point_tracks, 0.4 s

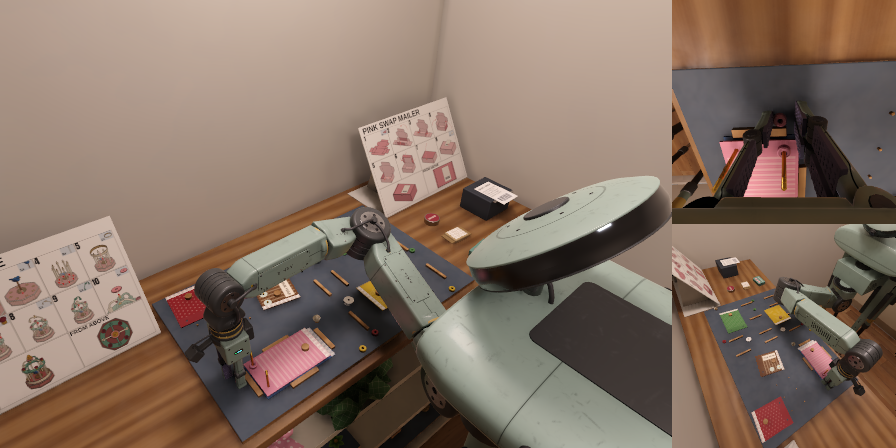R -212 321 967, -1 80 60, -60 -48 64, 26. Base. Camera 1685, 1 -80 -60
0: (228.0, 336.6, 0.895)
1: (240.6, 381.0, 0.952)
2: (230.7, 365.9, 0.982)
base: (0.000, 0.000, 0.000)

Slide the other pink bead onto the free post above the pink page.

0: (228.1, 337.1, 0.896)
1: (239.0, 378.8, 0.958)
2: (232.4, 368.8, 0.978)
